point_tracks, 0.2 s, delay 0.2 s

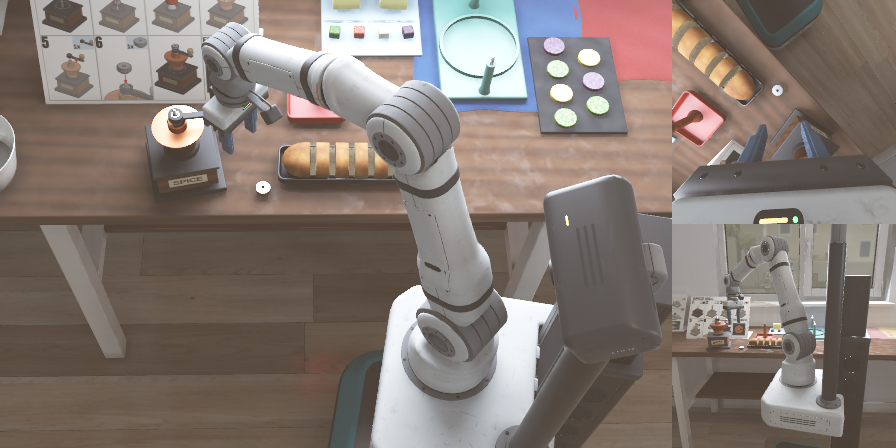R -167 -152 1660, -3 50 87, -62 67 -40, 48. Base. Camera 1533, 2 -49 -87
0: (233.8, 92.2, 1.556)
1: (251.2, 122.6, 1.673)
2: (225.1, 147.5, 1.646)
base: (0.000, 0.000, 0.000)

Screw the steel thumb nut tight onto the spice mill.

0: (254.6, 126.8, 1.621)
1: (264.8, 151.0, 1.741)
2: (250.9, 180.8, 1.709)
